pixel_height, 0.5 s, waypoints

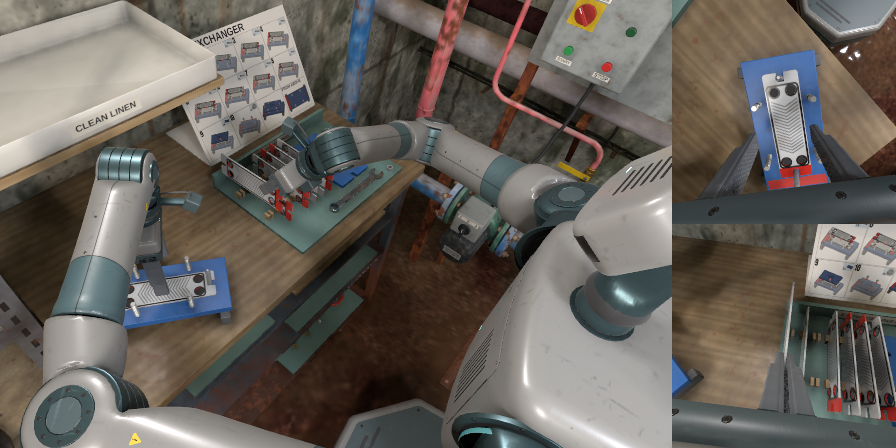R -74 730 729, -52 78 35, 61 5 79, 2. L -253 740 495, 0 100 2, 25 2 -97, 76. Base. Camera 848, 8 75 65, 99 -11 0

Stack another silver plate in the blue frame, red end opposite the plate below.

R256189123449473524498 L191225136535525501500 B500500500
